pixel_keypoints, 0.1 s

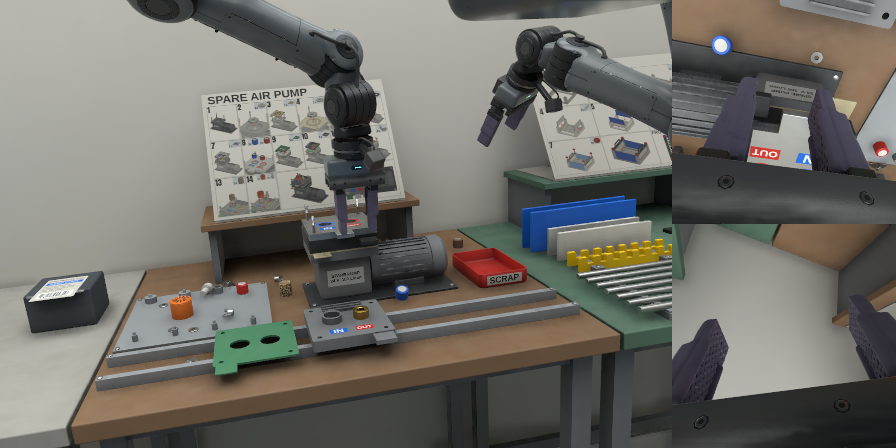R 356 -204 1224, -16 65 75, -73 44 -53, 94. L 38 0 980, 7 94 33, -98 13 -15, 42. Base. Camera 1268, -9 -97 -24

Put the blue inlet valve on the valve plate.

R683291500 L541417472526518486560511487 B500500500
